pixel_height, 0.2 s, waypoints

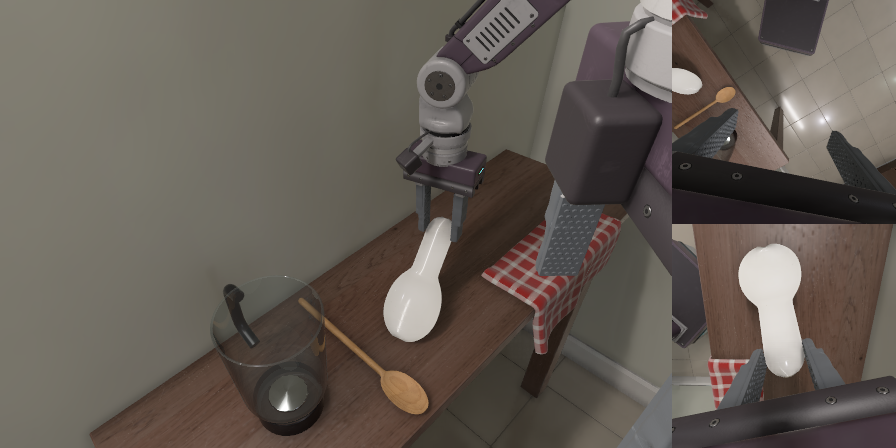R 138 490 567, 4 100 2, -83 2 56, 46. L 123 206 142, 0 100 0, -6 0 -100, 110. Camera 635, -5 64 77, 100 7 0

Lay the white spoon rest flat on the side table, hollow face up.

R445230112482501511490 L597336429500500500500
